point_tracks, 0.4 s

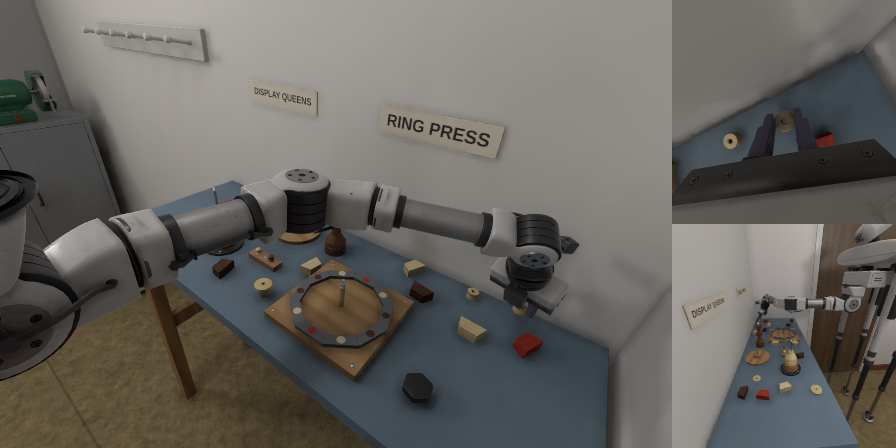R 373 163 640, 34 62 71, 61 43 -66, 26. Base. Camera 498, 5 -85 -52
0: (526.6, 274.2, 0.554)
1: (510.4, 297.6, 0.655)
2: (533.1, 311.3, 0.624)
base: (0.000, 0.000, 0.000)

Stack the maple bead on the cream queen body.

0: (472.5, 249.2, 0.569)
1: (469.9, 278.9, 0.661)
2: (478.7, 284.4, 0.648)
